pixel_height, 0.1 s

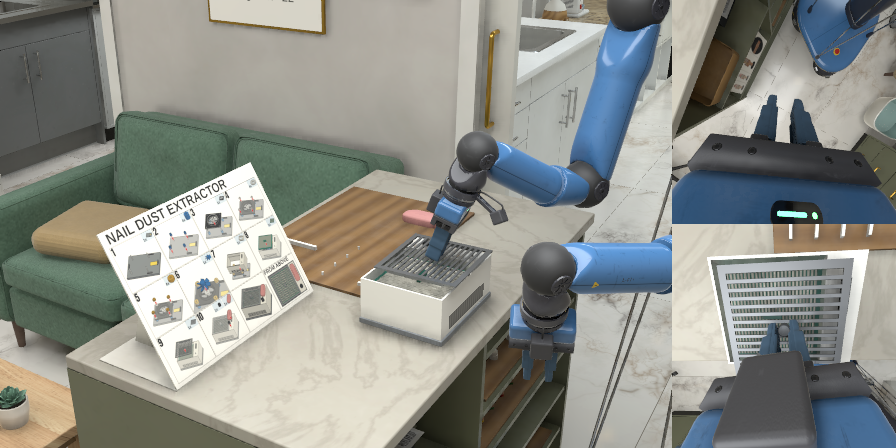R 183 724 1503, -29 95 14, 41 -1 91, 17. L 306 760 1141, 8 95 30, 98 -1 -22, 22. Base. Camera 864, -1 40 91, 100 2 0

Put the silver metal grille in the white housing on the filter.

R427255132501500498491 L537369104 B500500500
